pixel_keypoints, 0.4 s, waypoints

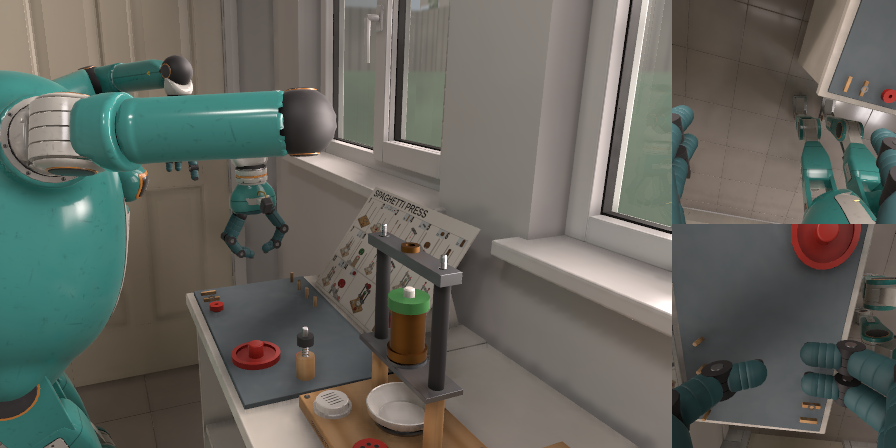R -156 61 1093, 3 96 28, -86 17 -49, 22, tips 0 -20 129, 12 19 131, -12 19 131. L -376 -134 1358, -1 96 26, 57 22 -79, 126, tips 0 75 145, 12 -74 147, -12 -74 147. Base. Camera 521, 1 -96 -27

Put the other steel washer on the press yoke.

R382486601395563594378567601t500500500i500500500m500500500 L344344500359424500338412500 B500500500
